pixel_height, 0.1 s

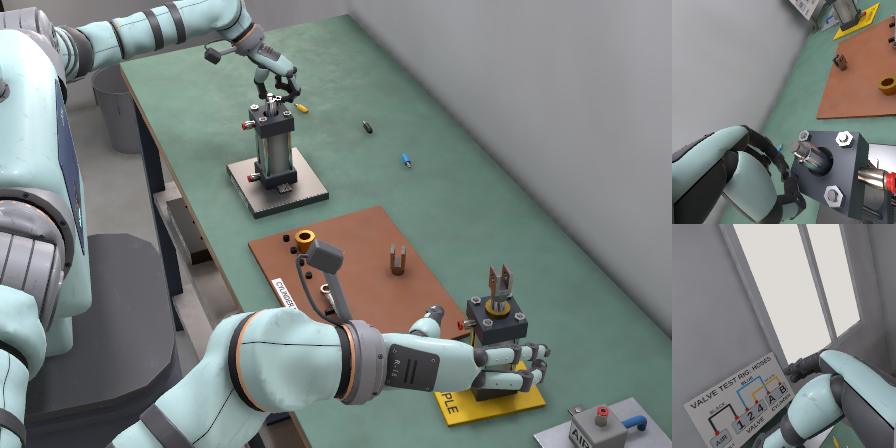R 112 575 566, 56 39 73, 80 -4 -59, 81, tips 13 -10 103, 18 89 104, 3 90 105. L -127 900 1495, 1 100 1, -98 1 19, 4, tips 16 -27 90, 16 -48 91, 6 -38 53. Base. Camera 1066, -2 62 78, 100 3 0

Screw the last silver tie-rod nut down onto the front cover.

R485334491 L278102166500500500497t501494498i501506497m500500500 B500500500
